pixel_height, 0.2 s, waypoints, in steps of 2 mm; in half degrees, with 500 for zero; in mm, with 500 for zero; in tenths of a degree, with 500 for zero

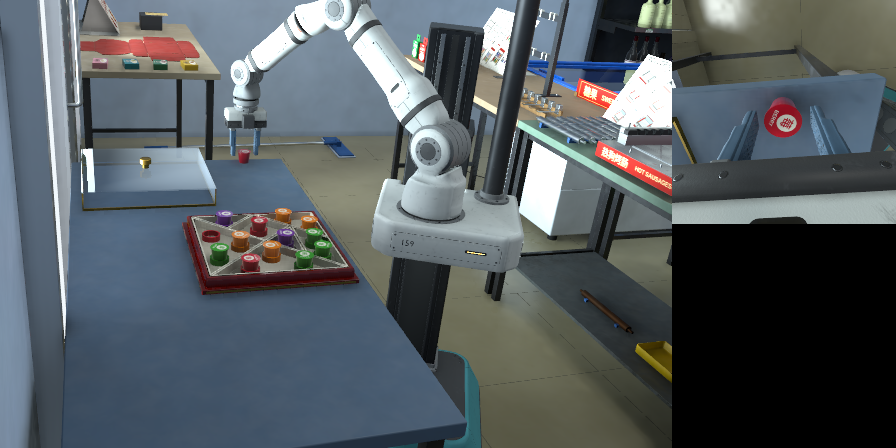R -201 663 1964, 1 100 -1, 95 0 31, 54. Base. Camera 1478, 4 40 91, 100 -9 0

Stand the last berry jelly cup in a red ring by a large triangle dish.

R244149408500501500477 B500500500
